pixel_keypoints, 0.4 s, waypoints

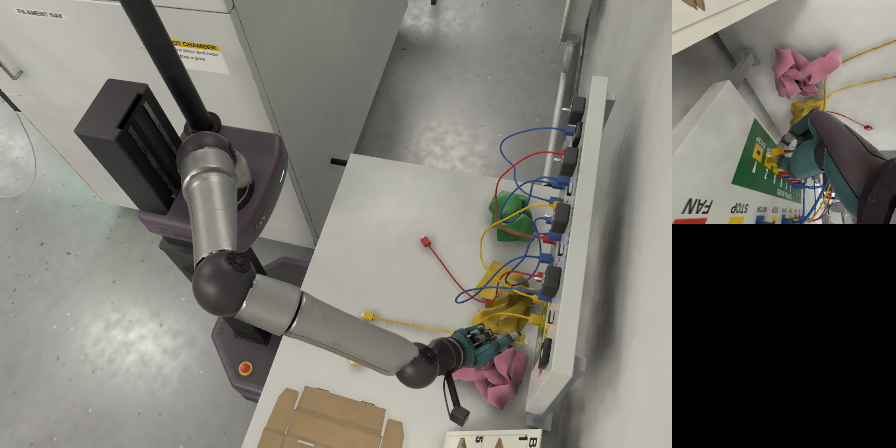R 338 220 1070, 93 -35 9, 4 35 93, 0, tips 11 36 124, 17 56 126, 7 45 63, -10 43 56, -22 41 51. Base. Camera 1276, -14 -50 -85

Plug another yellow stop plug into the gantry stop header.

R626706491685674493682676494t505515495i502483494m500500500r500500500l501499501 B500500500
